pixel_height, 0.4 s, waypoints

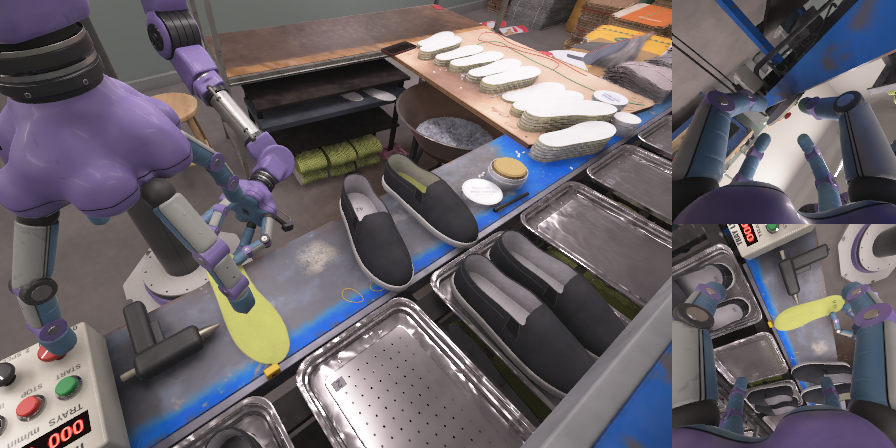R -181 279 214, 0 100 0, 50 0 86, 195, tips 0 -110 179, 109 0 179, 0 109 179, -109 0 179. L -231 545 415, -31 15 -94, 95 0 -32, 66, tips 0 42 179, 45 0 179, 0 -44 179, -45 0 178. Camera 564, 1 74 67, 100 -1 0

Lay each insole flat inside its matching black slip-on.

R161250285 L220258018500500500486t500492500i494500500m500506500r506500500
